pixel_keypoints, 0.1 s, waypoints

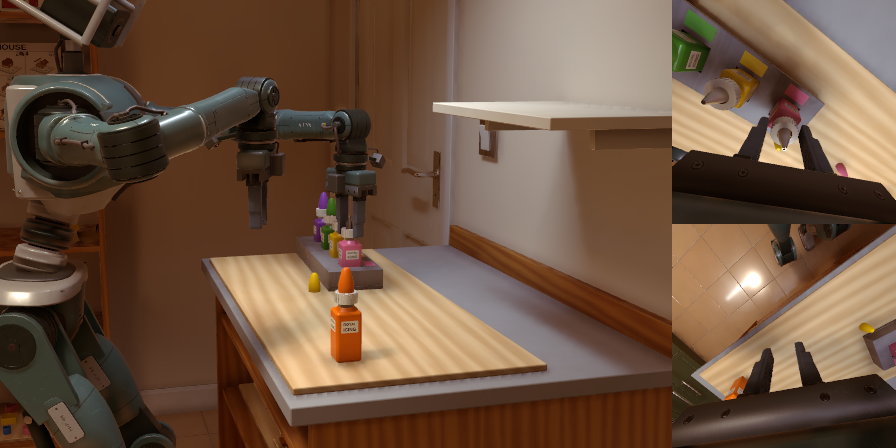R -132 -7 1537, 0 98 19, 12 -18 98, 31. L 29 11 1808, 0 99 16, 57 14 -81, 43. Base. Camera 1320, 0 -98 -18

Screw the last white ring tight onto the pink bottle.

R421387500 L514418500524508508503506493 B500500500
